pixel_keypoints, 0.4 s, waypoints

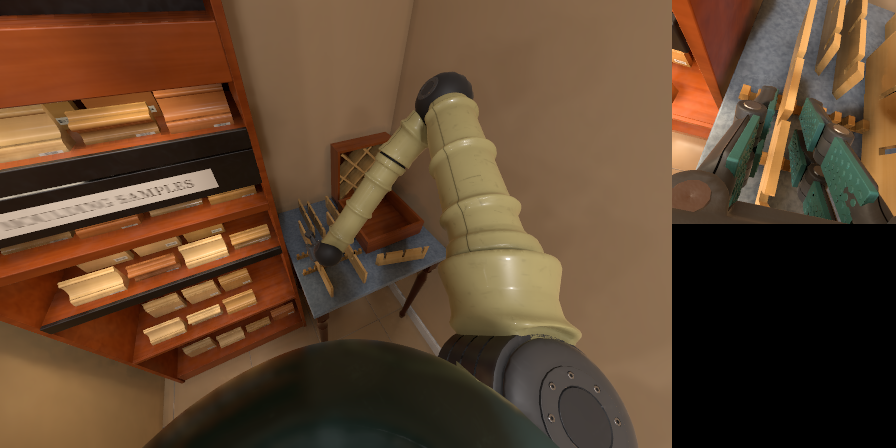R -91 100 911, -30 5 95, 90 -31 30, 22. Base. Head -25 46. Camera 1688, 0 -69 -72

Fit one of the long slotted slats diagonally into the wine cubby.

R486541514 B500500500
